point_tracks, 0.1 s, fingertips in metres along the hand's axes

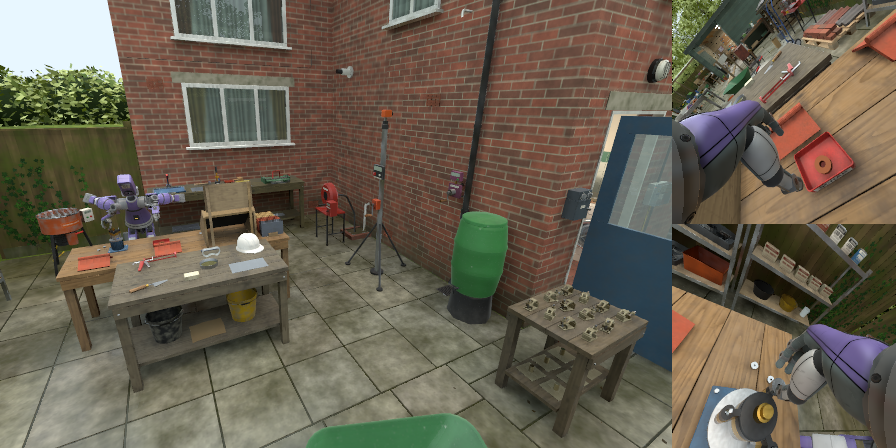R -2168 31 3106, -2 94 34, -99 3 -14, 23, tips 9 27 124, 25 66 125, 6 65 125, -10 42 58. L -1789 -37 3271, 8 93 35, -43 -28 86, 49, tips 15 -3 124, 15 -90 125, 6 -44 74, -10 -40 66. Base. Camera 2097, 1 -94 -34
0: (103.7, 214.3, 3.065)
1: (109.0, 226.2, 3.109)
2: (104.1, 226.3, 3.103)
3 thumb: (0.009, 0.027, 0.124)
4 index: (0.025, 0.066, 0.125)
5 middle: (0.006, 0.065, 0.125)
6 ring: (-0.010, 0.042, 0.058)
10: (152.6, 207.9, 3.229)
11: (156.1, 218.4, 3.300)
12: (155.8, 220.3, 3.241)
13 thumb: (0.015, -0.003, 0.124)
14 index: (0.015, -0.090, 0.125)
15 middle: (0.006, -0.044, 0.074)
16 ring: (-0.010, -0.040, 0.066)
base: (0.000, 0.000, 0.000)

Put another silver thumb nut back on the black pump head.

0: (98.7, 215.3, 3.040)
1: (105.1, 227.0, 3.093)
2: (98.4, 227.8, 3.070)
3 thumb: (0.014, 0.023, 0.124)
4 index: (0.025, 0.070, 0.125)
5 middle: (0.006, 0.070, 0.125)
6 ring: (-0.010, 0.041, 0.063)
10: (152.5, 207.9, 3.229)
11: (156.0, 218.3, 3.300)
12: (155.7, 220.2, 3.241)
14 index: (0.015, -0.091, 0.125)
